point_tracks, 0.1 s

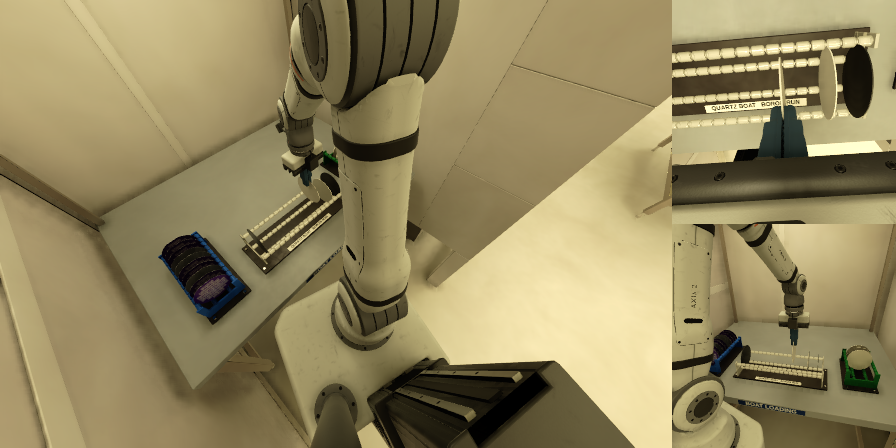R -90 -133 696, 0 54 84, 68 -62 40, 0. Camera 682, 0 -55 -84
0: (301.0, 148.2, 0.595)
1: (303.6, 181.9, 0.692)
2: (308.3, 178.3, 0.700)

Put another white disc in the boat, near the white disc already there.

0: (302.3, 156.2, 0.617)
1: (304.6, 187.6, 0.714)
2: (309.1, 184.2, 0.722)
